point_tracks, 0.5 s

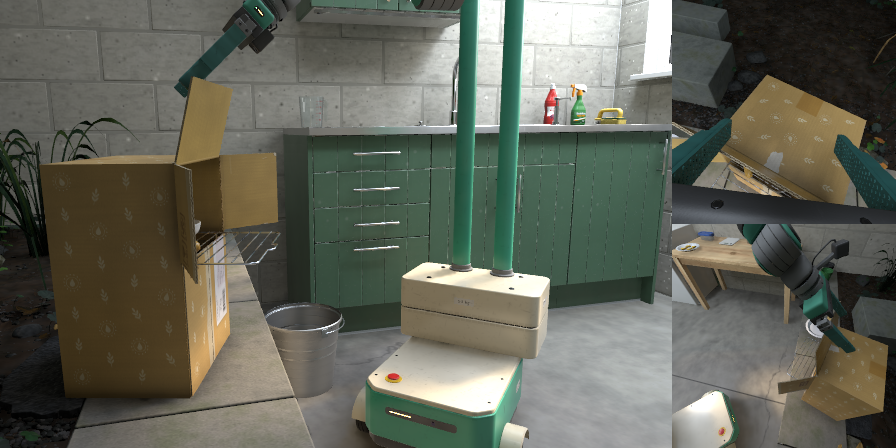R -241 -224 838, -67 73 -11, -34 -16 93, 128. Camera 907, -1 -98 -18
0: (237.2, 32.2, 0.852)
1: (189.3, 79.6, 0.770)
2: (182.7, 87.3, 0.907)

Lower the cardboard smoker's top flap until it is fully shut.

0: (276.0, 60.5, 0.860)
1: (232.1, 109.8, 0.778)
2: (219.1, 112.8, 0.914)
